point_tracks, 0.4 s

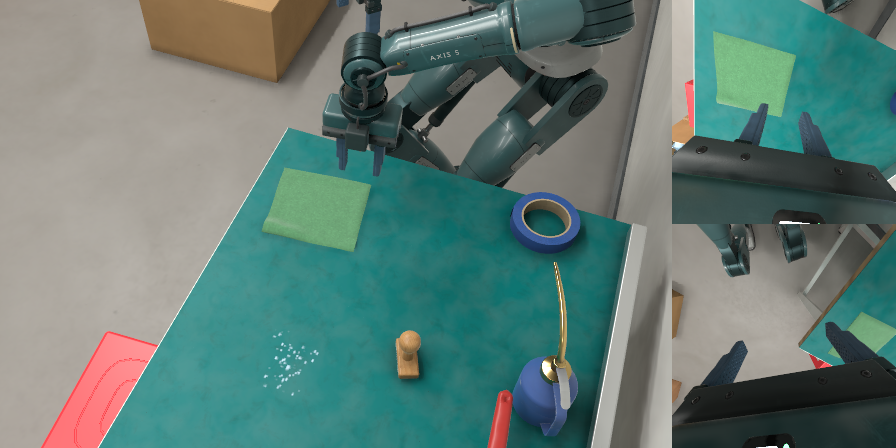R 36 -360 1298, 0 60 80, 40 73 -55, 110. L 38 -95 1171, 0 60 80, 97 19 -14, 44. Camera 1014, 0 -60 -80
0: (357.1, -43.2, 1.202)
1: (340.6, -3.2, 1.333)
2: (371.6, 39.7, 1.262)
10: (361.8, 107.8, 1.075)
11: (379.1, 166.5, 1.167)
12: (339.5, 159.3, 1.176)

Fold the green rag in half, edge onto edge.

0: (356.6, -23.6, 1.231)
1: (340.5, 13.7, 1.363)
2: (370.8, 56.6, 1.291)
10: (361.1, 126.1, 1.105)
11: (378.1, 182.0, 1.196)
12: (339.5, 174.8, 1.205)
